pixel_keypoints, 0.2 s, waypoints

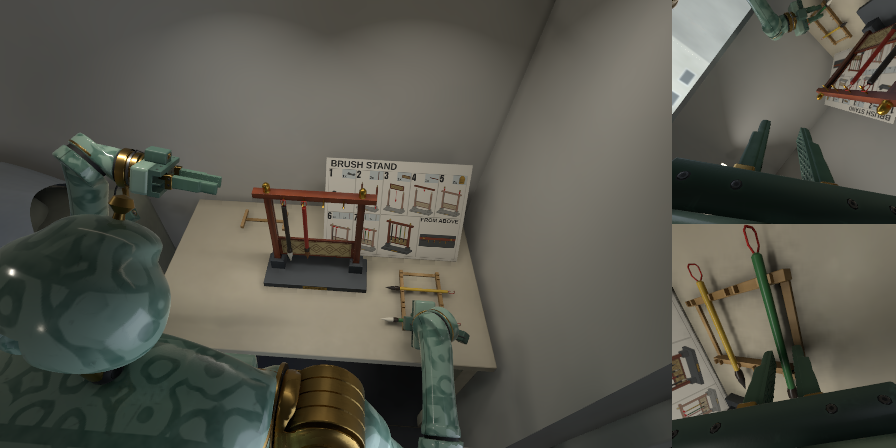R 211 261 936, 2 20 98, -7 98 -20, 21. L -226 -73 643, 96 17 21, -13 -39 91, 33. Base. Camera 893, 2 -67 -74

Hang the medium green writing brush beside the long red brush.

R588650502578635501577654503 L307420500 B500500500
